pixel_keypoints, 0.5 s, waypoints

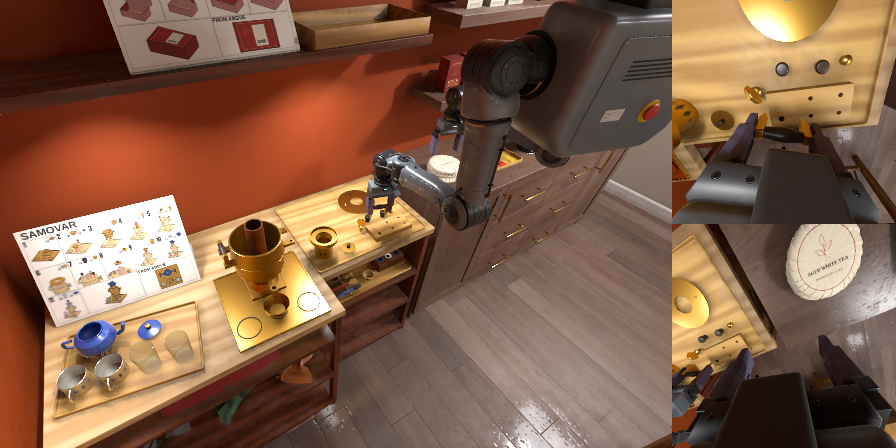R 426 -295 1353, -3 74 67, 96 -17 22, 94. L 163 -58 1305, -2 74 68, 97 -14 18, 71. Base. Camera 1732, 3 -74 -67

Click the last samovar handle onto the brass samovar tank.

R614344500 L506437397516483389494475417 B500500500
